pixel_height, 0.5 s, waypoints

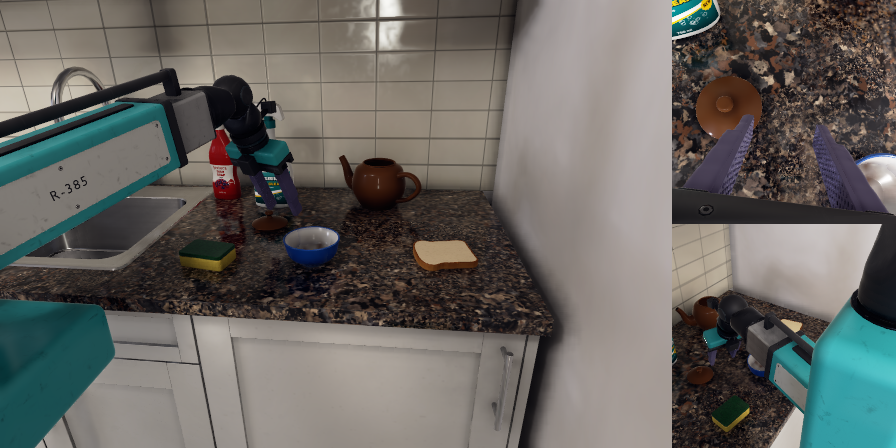R -124 335 886, 24 91 35, 83 0 -56, 62. Camera 412, -1 40 92, 100 2 0

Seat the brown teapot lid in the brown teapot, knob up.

R262200072
